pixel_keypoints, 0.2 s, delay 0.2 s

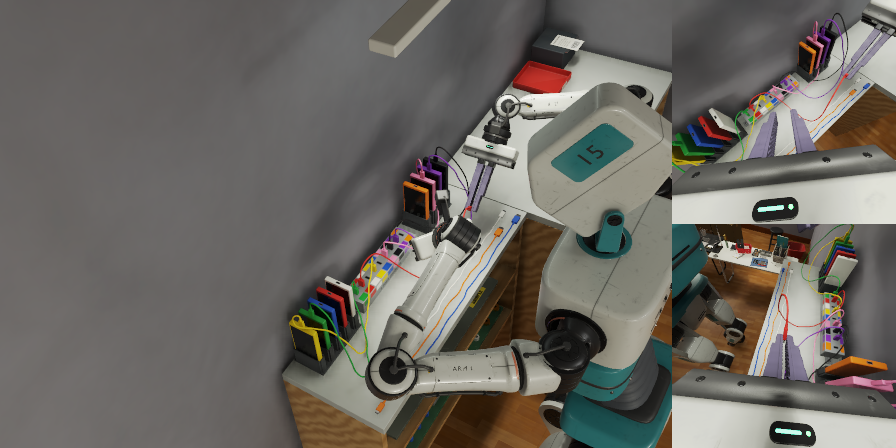R 340 -44 1905, -31 95 8, -87 -32 39, 6. L 201 47 1712, -15 10 98, 93 -34 17, 25. Base. Camera 1544, -11 -68 -72

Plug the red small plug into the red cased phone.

R645432501628492476621489475 L598509509608512505588512513 B500500500
